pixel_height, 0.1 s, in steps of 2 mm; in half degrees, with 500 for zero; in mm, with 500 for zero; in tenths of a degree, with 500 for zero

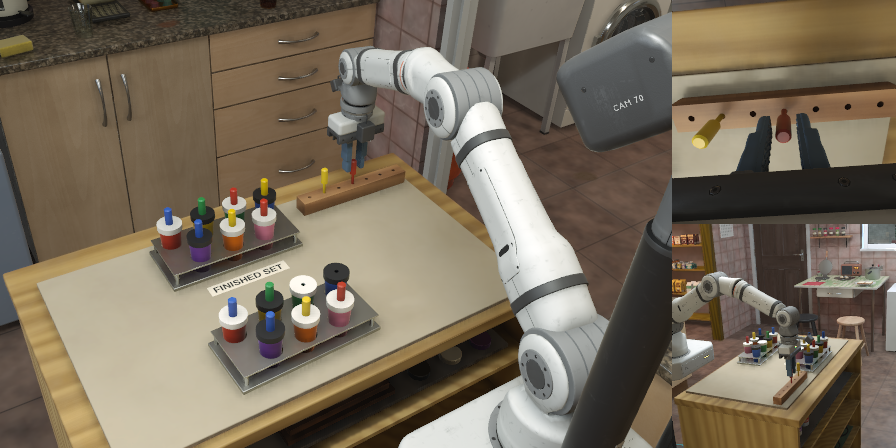R 74 826 1296, 0 100 1, 84 0 54, 22. Base. Camera 1815, 3 61 79, 100 -5 0

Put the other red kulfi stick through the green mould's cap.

R353163494500500500479 B500500500
